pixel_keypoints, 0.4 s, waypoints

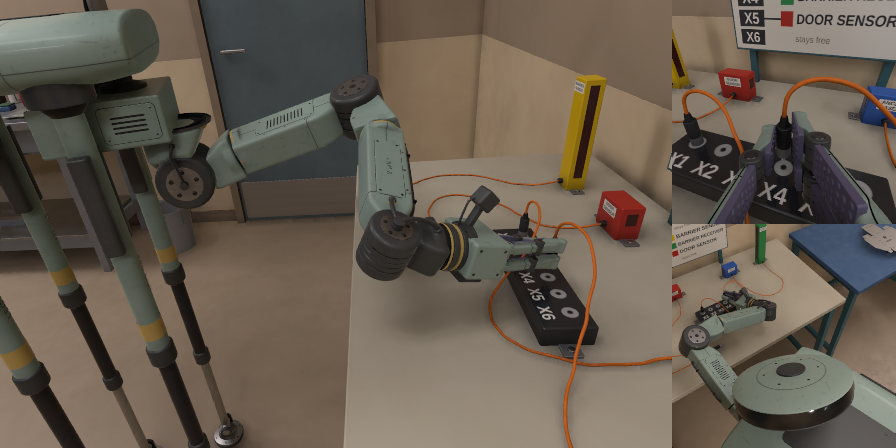R 299 36 613, 95 4 30, 25 44 -86, 14. Base. Camera 437, -9 -87 -48

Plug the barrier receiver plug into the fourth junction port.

R633549514699546503708557522
